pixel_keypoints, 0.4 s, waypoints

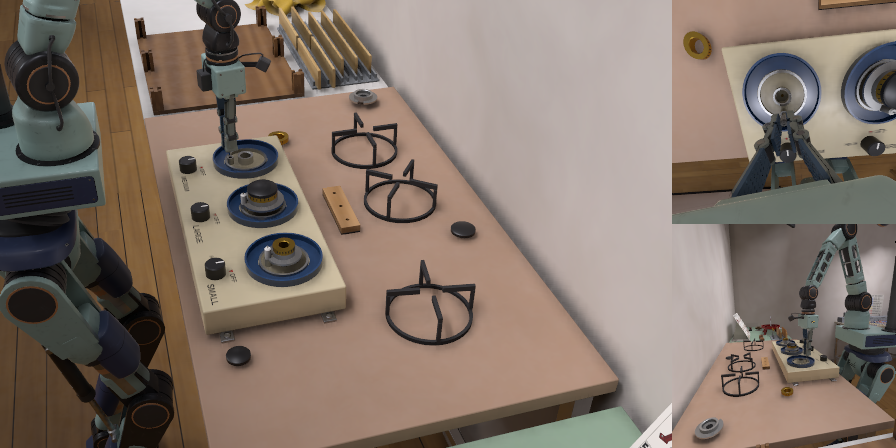R -224 -176 1690, -1 81 58, 44 53 -73, 11. Base. Camera 966, 0 -81 -59

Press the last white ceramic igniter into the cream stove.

R390303504391377501395383506 B500500500
